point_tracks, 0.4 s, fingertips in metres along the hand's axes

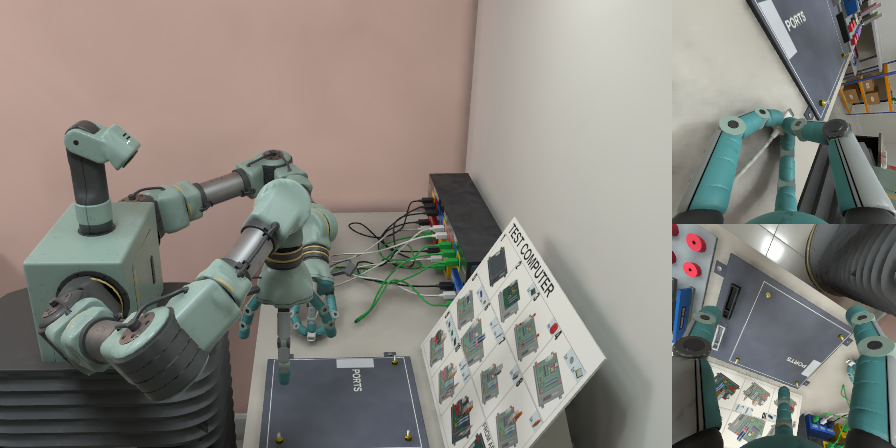R -79 193 1138, 0 91 41, -2 -41 91, 142, tips 0 -82 147, 71 41 147, -71 41 147. L -49 214 1441, -2 87 -50, -3 -50 -87, 5, tips 0 5 140, 13 -2 143, -13 -2 143. Base. Camera 805, 0 -91 -41
0: (283.2, 277.5, 1.089)
1: (283.4, 374.4, 1.064)
2: (287.4, 316.8, 1.212)
3 thumb: (0.000, -0.082, 0.147)
4 index: (0.071, 0.041, 0.147)
5 middle: (-0.071, 0.041, 0.147)
10: (313.2, 275.3, 1.500)
11: (310.6, 326.7, 1.430)
12: (311.3, 331.3, 1.452)
13 thumb: (0.000, 0.005, 0.140)
14 index: (0.013, -0.002, 0.143)
15 middle: (-0.013, -0.002, 0.143)
base: (0.000, 0.000, 0.000)

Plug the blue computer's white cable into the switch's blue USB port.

0: (283.3, 277.5, 1.089)
1: (283.5, 374.4, 1.064)
2: (287.4, 316.9, 1.212)
10: (312.4, 263.3, 1.487)
11: (310.2, 315.6, 1.420)
12: (310.8, 319.8, 1.441)
13 thumb: (0.000, -0.003, 0.135)
14 index: (-0.013, 0.006, 0.126)
15 middle: (0.012, 0.005, 0.126)
